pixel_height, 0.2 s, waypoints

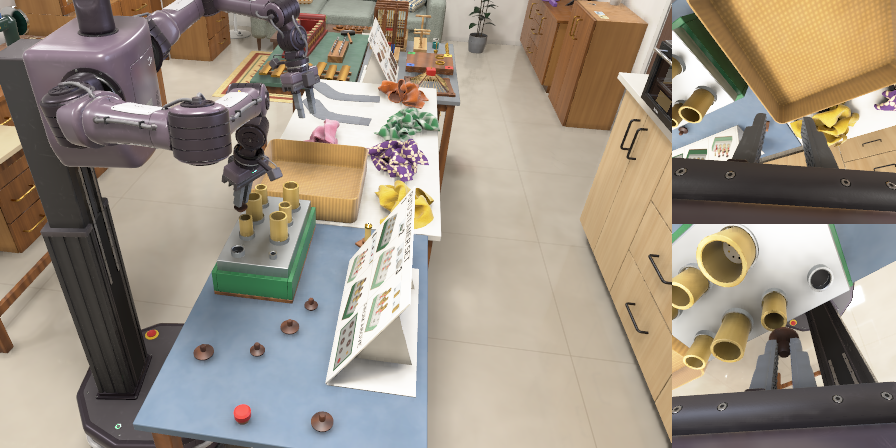R -213 712 1094, -21 97 14, -56 0 -83, 12. L -67 631 1450, 20 96 -17, 65 0 76, 36. Base. Camera 937, 2 58 81, 100 -3 0

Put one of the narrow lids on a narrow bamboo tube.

R246181245500502500495 L306111306
